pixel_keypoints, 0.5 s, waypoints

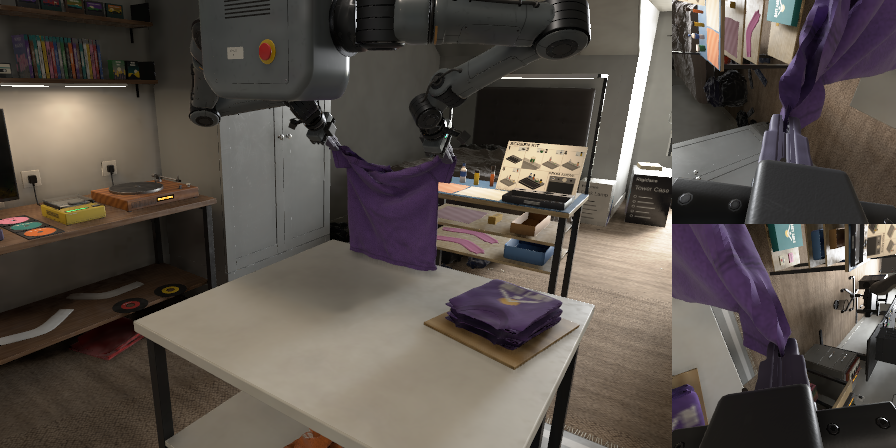R 317 -187 1337, 45 45 77, 39 -87 28, 4. L -4 -260 1567, 45 44 78, -39 88 -27, 3. Base. Camera 577, 1 -96 -29

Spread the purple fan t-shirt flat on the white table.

R598362501609403502610396500 L481349500496384501498380499 B500500500
